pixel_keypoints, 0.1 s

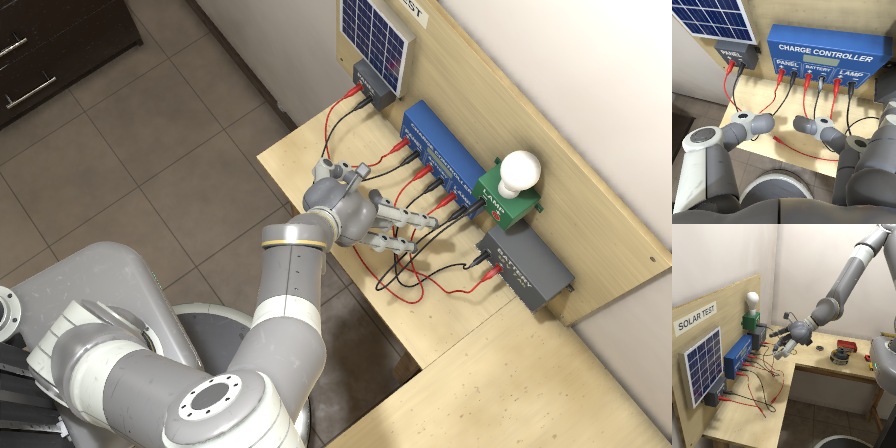R 51 -65 1237, 39 -37 84, 76 64 -8, 22, tips 0 -24 158, 30 125 157, 0 21 160, -30 124 157. Base. Camera 1388, 0 -30 -95

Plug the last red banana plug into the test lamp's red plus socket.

R502495523513439519531455521t500500501i500500500m500500500r500500500 B500500500
